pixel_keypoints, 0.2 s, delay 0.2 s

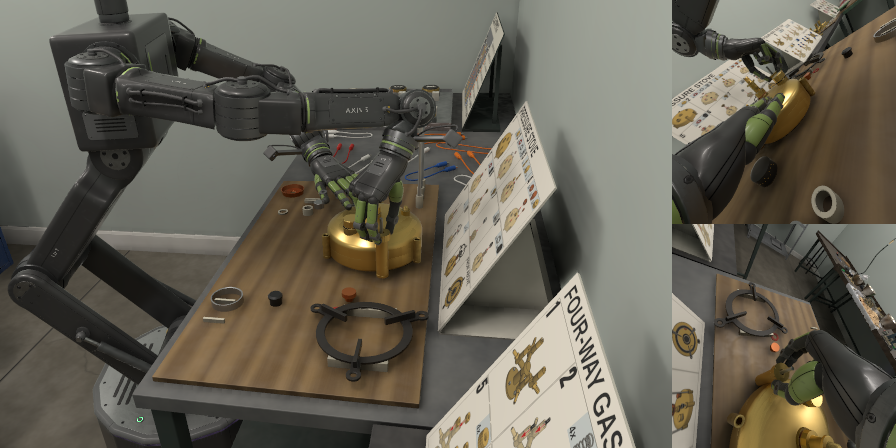R 81 14 1028, 6 88 46, -72 36 -59, 23, tips 15 28 124, 24 66 125, 6 66 125, -10 42 56, -22 42 51. L 3 -17 1265, 23 97 11, -39 -1 92, 30, tips 55 -104 74, 27 -144 97, 5 -154 102, -18 -146 97, -40 -123 85. Base. Camera 601, -5 -88 -46

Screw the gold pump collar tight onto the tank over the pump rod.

R544417499550501507539521492t500495500i500505500m500505500r500500500l500500500 L489416502496494503503496515t500500500i500501500m500528522r500499498l500500500 B500500500
